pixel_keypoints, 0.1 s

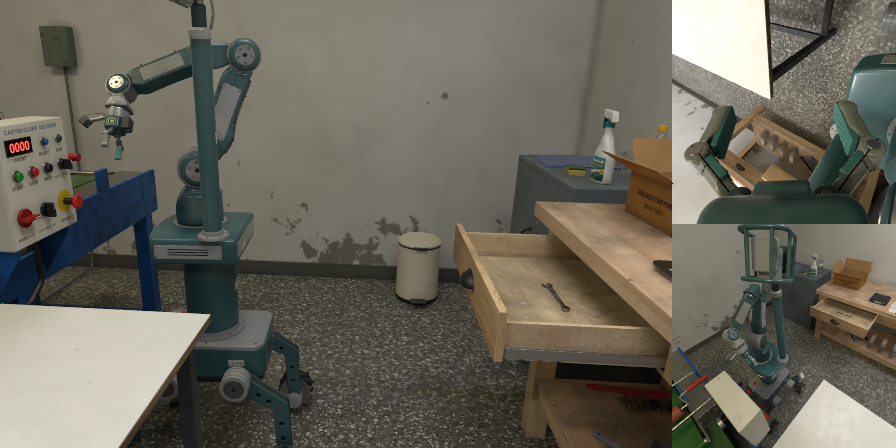R -612 -192 1359, -1 95 -30, 0 30 95, 70. Base. Camera 581, 1 -95 -30

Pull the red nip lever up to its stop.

R285331525266378529279397528
